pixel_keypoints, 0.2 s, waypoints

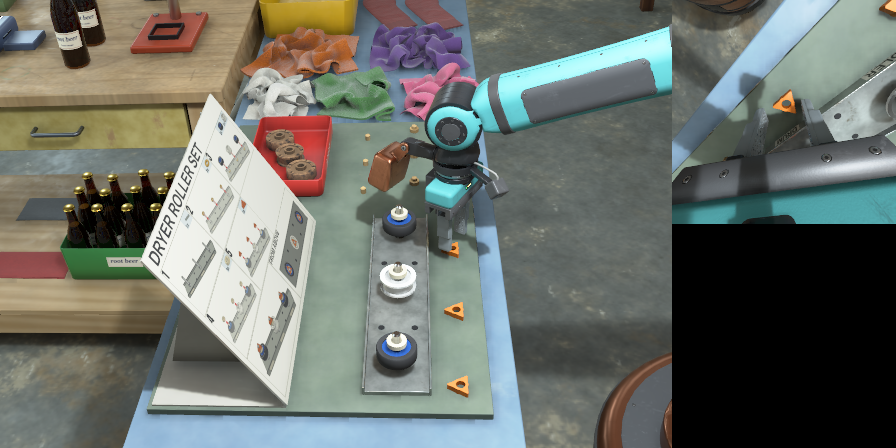R 194 18 1343, 6 80 60, -57 52 -63, 43. Camera 882, -7 -80 -60

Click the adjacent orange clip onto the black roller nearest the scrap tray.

R617426501
